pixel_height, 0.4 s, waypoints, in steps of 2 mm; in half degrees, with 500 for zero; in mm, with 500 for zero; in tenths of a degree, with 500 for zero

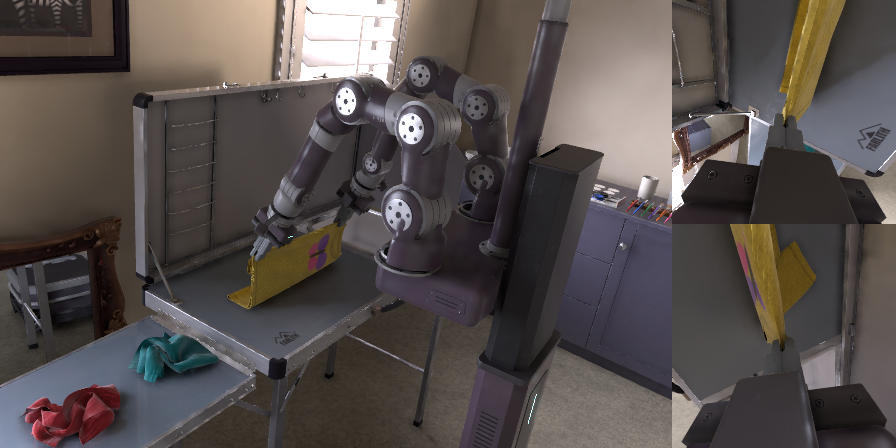R 81 635 1595, -35 90 25, -73 -43 53, 4. L -122 633 1323, -37 90 24, 74 44 -51, 4. Base. Camera 1580, 4 37 93, 99 -11 0

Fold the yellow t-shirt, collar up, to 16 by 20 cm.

R347234457501500502497 L267268458502500502502 B500500500
